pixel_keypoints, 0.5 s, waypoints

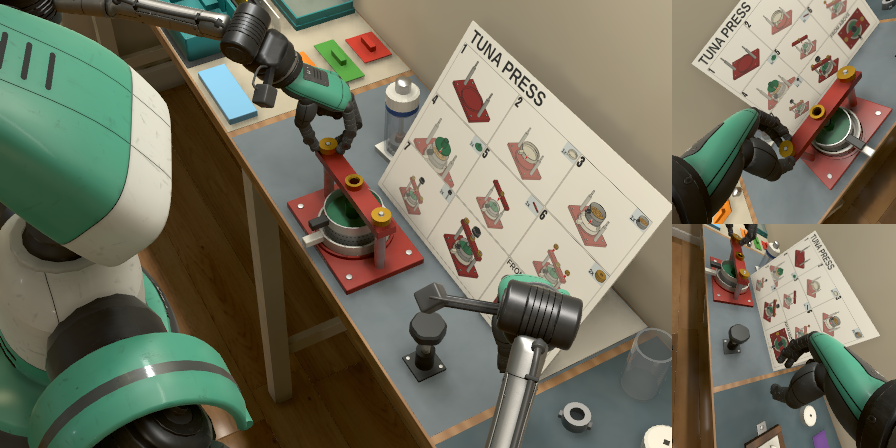R 196 139 1052, 1 68 73, 22 -71 66, 34, tips 15 22 124, 23 71 126, 6 71 125, -10 40 66, -21 39 60. L -12 -119 1356, 1 67 74, -99 8 -6, 20, tips 14 -29 124, 24 -65 125, 5 -64 125, -10 -42 56, -22 -41 51. Base. Camera 1041, -1 -68 -74

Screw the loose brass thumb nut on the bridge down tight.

R683580499667706501671654498t500499500m500500499r500501499l501500499 L489283499486372504497385493t504476492i498511496m500510496r499498499l501501500 B500500500
